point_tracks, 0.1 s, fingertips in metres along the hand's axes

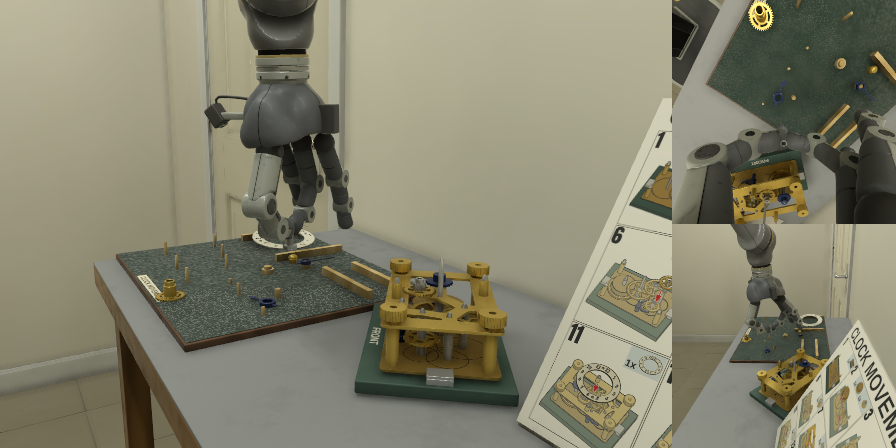R -55 10 677, 2 96 28, 42 -27 87, 4, tips 0 -15 158, 30 100 175, 0 12 160, -30 95 176. Base. Camera 267, 1 -97 -22
0: (284.7, 130.6, 0.643)
1: (284.5, 234.0, 0.666)
2: (294.0, 228.5, 0.687)
3 thumb: (0.000, -0.015, 0.158)
4 index: (0.030, 0.100, 0.175)
5 middle: (0.000, 0.012, 0.160)
6 ring: (-0.030, 0.095, 0.176)
base: (0.000, 0.000, 0.000)

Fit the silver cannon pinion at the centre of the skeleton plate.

0: (320.0, 120.6, 0.614)
1: (319.1, 228.5, 0.640)
2: (327.8, 223.9, 0.656)
3 thumb: (0.000, -0.013, 0.157)
4 index: (0.030, 0.099, 0.175)
5 middle: (0.000, 0.006, 0.157)
6 ring: (-0.030, 0.094, 0.177)
